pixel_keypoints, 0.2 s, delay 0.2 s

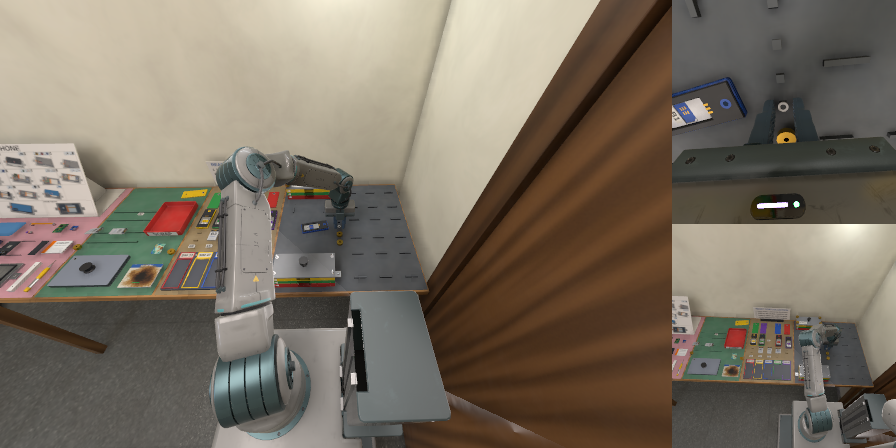R 14 5 928, 0 68 74, 100 -1 2, 20. Base. Head -91 47. Camera 704, 0 -68 -74

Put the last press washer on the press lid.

R503468500499500500505500500 B500500500 E501500
